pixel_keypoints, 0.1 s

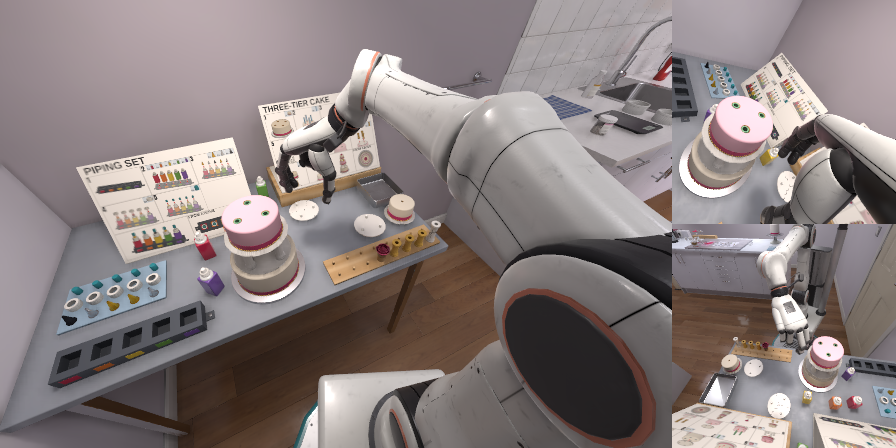R -68 -84 629, -2 69 73, -88 -36 32, 81, tips 21 16 177, 33 118 178, 9 118 178, -14 57 93, -30 56 84. Base. Camera 1460, 0 -70 -72

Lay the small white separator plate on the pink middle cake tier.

R487386560511459548467438555t500482500i500517500m500517500r500500499l500501499 B500500500
